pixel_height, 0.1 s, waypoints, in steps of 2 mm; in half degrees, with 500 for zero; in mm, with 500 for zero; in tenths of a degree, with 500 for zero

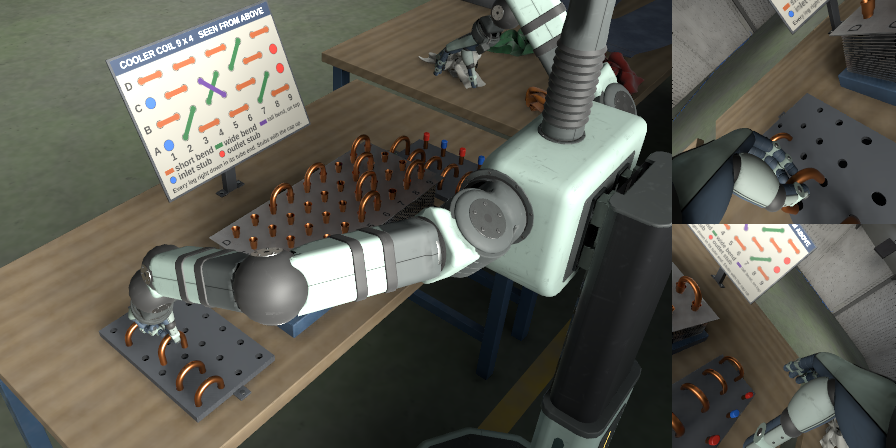R 274 722 1433, 0 100 0, -76 0 65, 81, tips 13 -10 103, 18 89 104, 3 90 105, -11 90 102. L -296 898 812, 23 97 3, 73 -15 -67, 7, tips 13 -17 105, 17 -36 98, 4 -36 94, -8 -27 57. Base. Camera 1838, 0 63 78, 100 0 0

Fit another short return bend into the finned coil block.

R455076558500501500500 L192287510500500500493t499489498i499505497m500504497r500500500 B500500500
